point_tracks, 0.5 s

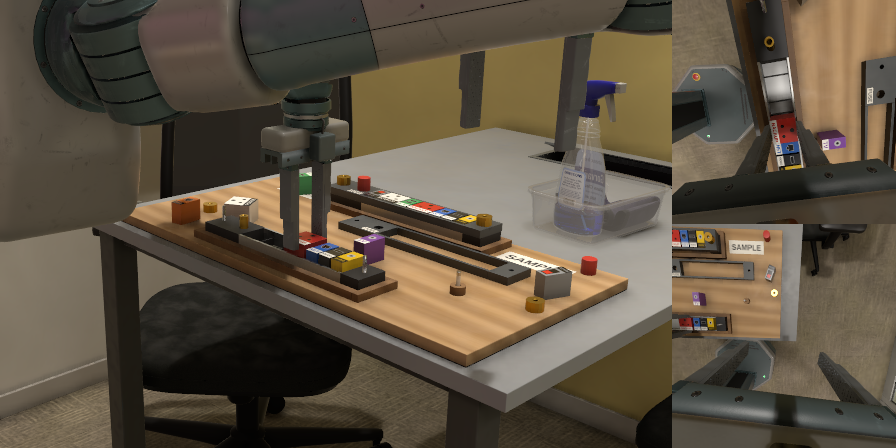R 200 -107 1031, -2 95 30, 61 25 -75, 128. L -45 18 1354, -2 95 31, 72 -20 67, 44. Camera 497, 2 -95 -30
0: (523.9, 16.5, 0.995)
1: (466.9, 115.5, 1.087)
2: (567.9, 139.1, 0.976)
10: (304.8, 155.3, 1.317)
11: (320.2, 231.0, 1.375)
12: (287.8, 240.2, 1.332)

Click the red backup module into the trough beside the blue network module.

0: (523.8, 16.0, 0.995)
1: (466.7, 115.1, 1.087)
2: (567.7, 138.6, 0.976)
10: (303.9, 173.1, 1.325)
11: (316.6, 248.4, 1.380)
12: (289.4, 256.4, 1.344)
